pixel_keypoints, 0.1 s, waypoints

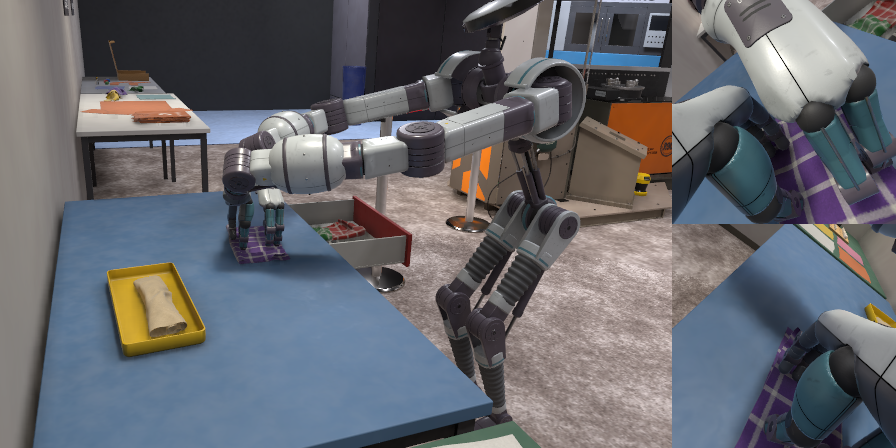R -182 30 1602, -7 95 31, 30 31 -90, 57, tips 21 19 153, 30 97 155, 6 97 154. L -261 38 1578, -5 94 33, 31 33 -89, 57, tips 21 -20 153, 30 -97 155, 6 -97 154. Base. Camera 1433, 4 -94 -33

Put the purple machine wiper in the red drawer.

R436455501433511498437523503t500500500i500500500m500500500 L405459501407529503403515499t500500500i500500500m500500500 B500500500
